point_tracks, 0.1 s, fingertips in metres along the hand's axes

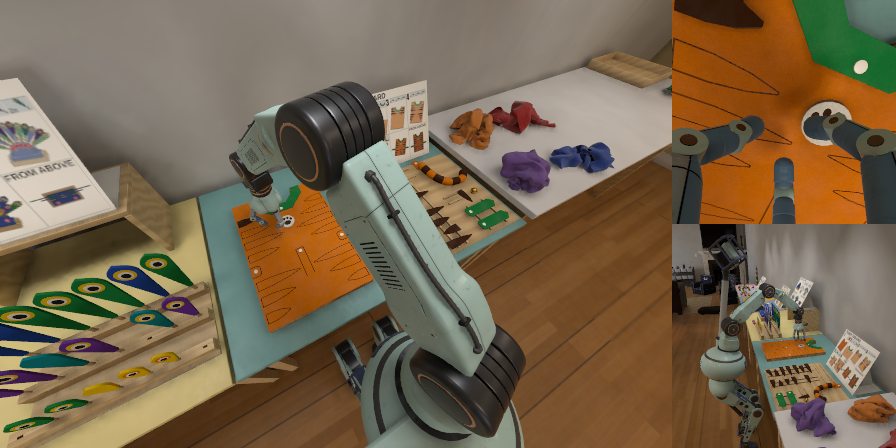R -213 -12 759, -1 56 83, 95 -25 18, 38, tips 0 -27 147, 23 14 146, -23 13 147. Base. Head -28 55. Camera 692, 0 -57 -82
0: (263.2, 196.1, 0.659)
1: (263.6, 221.6, 0.753)
2: (280.7, 217.4, 0.764)
3 thumb: (0.000, -0.027, 0.147)
4 index: (0.023, 0.014, 0.146)
5 middle: (-0.023, 0.013, 0.147)
base: (0.000, 0.000, 0.000)
head: (-0.492, 0.967)

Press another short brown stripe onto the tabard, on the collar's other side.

0: (281.2, 195.7, 0.661)
1: (279.5, 221.1, 0.756)
2: (296.5, 217.7, 0.764)
4 index: (0.023, 0.014, 0.147)
